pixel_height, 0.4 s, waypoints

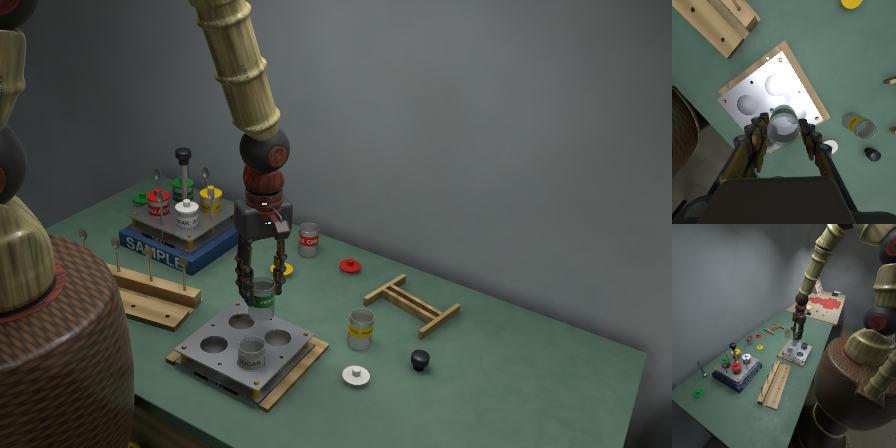R -77 737 1032, 1 100 -1, 88 0 48, 47. Base. Camera 896, 4 50 87, 100 -8 0

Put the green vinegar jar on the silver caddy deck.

R242287124501500501497 B500500500
